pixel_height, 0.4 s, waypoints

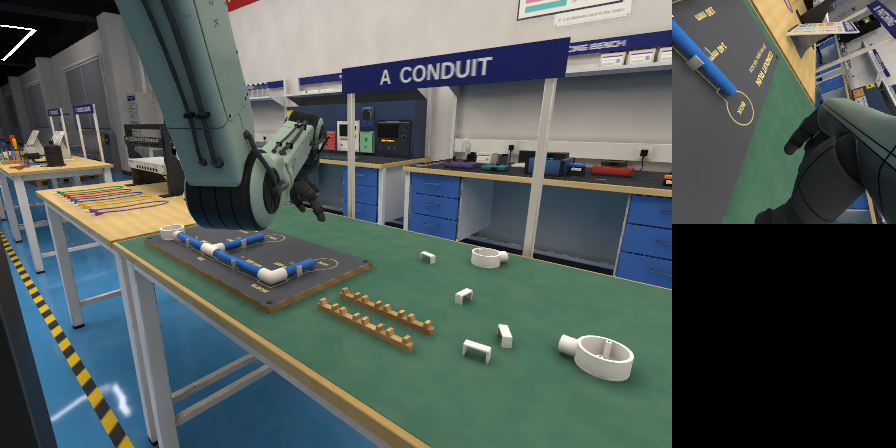R -71 229 951, 34 90 27, -56 -4 83, 53, tips 20 7 149, 20 104 150, 8 52 89, -13 49 79. Camera 337, 0 27 96, 100 1 0

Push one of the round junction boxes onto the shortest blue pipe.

R360214108501525498499t500501500i500500500m500499499r500500500
